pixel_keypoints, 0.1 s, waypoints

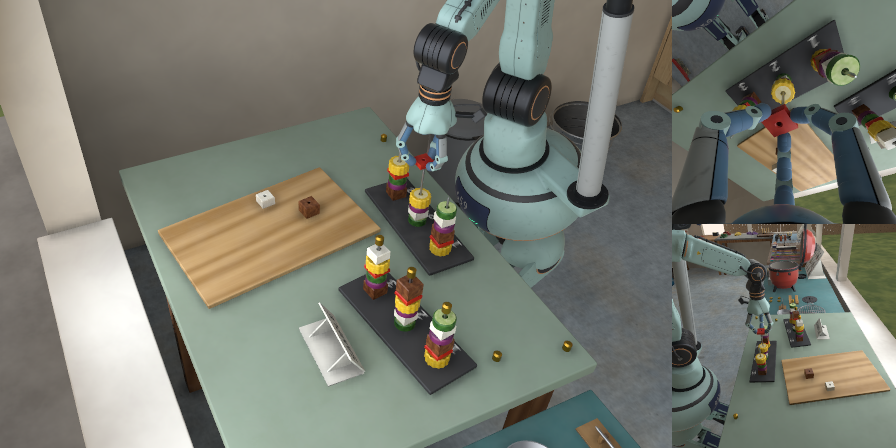R 181 -129 1413, -2 72 69, -57 56 -60, 30, tips 0 -26 146, 15 8 143, -23 13 146. Base. Camera 1054, 2 -73 -69

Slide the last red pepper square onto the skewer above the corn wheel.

R597337500593402498585416504t500508497i499500499m508490495 B500500500
